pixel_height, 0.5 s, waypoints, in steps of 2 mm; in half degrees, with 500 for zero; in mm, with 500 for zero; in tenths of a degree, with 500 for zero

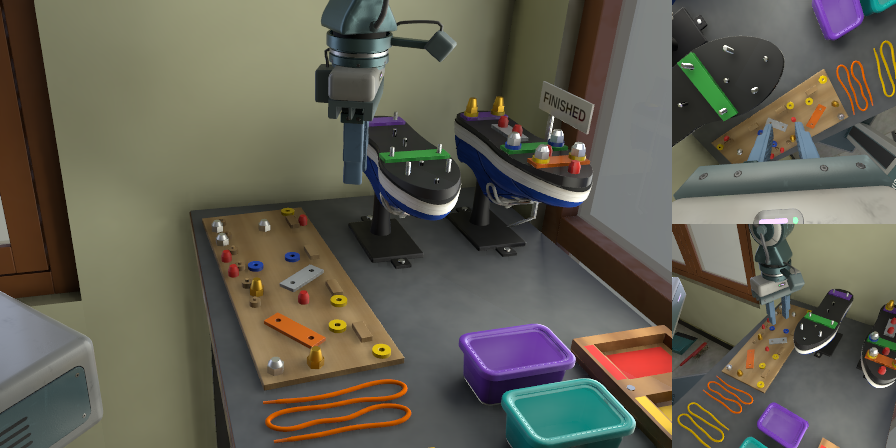R 31 283 723, 1 100 1, -16 1 -99, 31. Base. Camera 1229, 1 44 90, 100 -3 0

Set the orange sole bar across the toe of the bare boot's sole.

R283290409500558500500 B500500500
